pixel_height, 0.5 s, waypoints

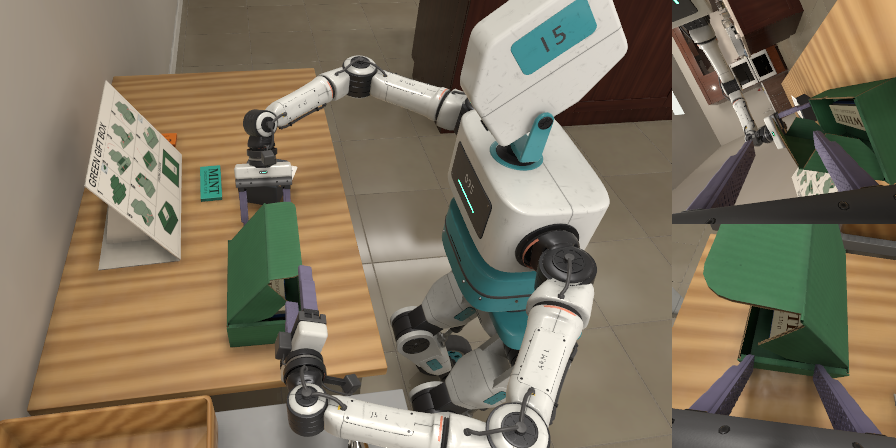R -127 934 892, 6 87 -48, -99 0 -13, 85. L -39 813 628, -11 15 98, -26 95 -17, 84. Base. Camera 1018, 3 71 70, 100 -4 0

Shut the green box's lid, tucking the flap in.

R267235071503499500499 L290284229444538568500 B500500500
